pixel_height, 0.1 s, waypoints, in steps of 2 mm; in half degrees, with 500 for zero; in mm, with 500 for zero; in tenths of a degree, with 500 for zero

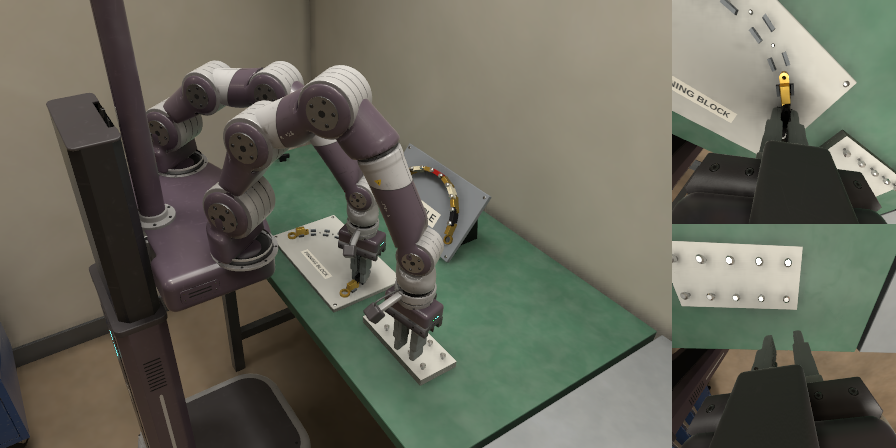R 137 801 727, 0 100 0, 70 0 -72, 26. L 61 866 1004, 0 100 1, 86 1 -51, 10. Base. Camera 1753, 0 59 81, 100 -1 0

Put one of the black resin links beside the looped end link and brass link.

R408345476501500500500 L360274442500500500490 B500500499
